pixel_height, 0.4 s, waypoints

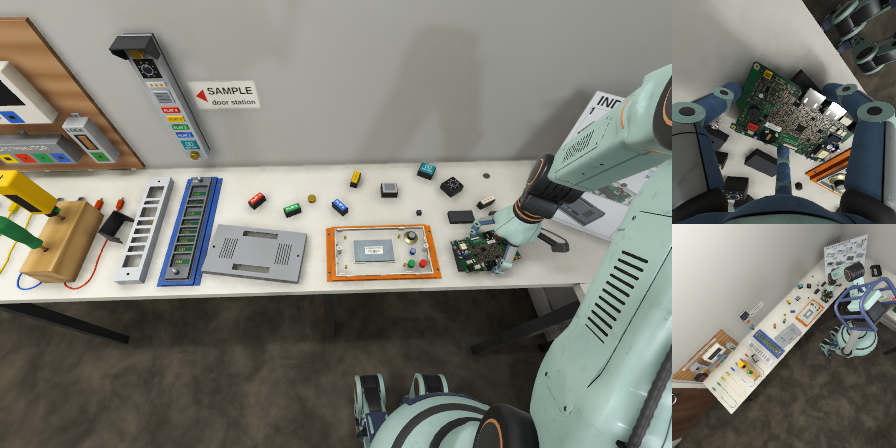R 392 658 330, 1 100 -5, -96 0 -27, 99, tips 0 -60 147, 49 27 147, -49 27 147. Base. Camera 682, 0 85 52, 100 0 0

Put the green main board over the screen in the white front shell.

R493241061500502500485t500501500i493498500m506498500 B500500500
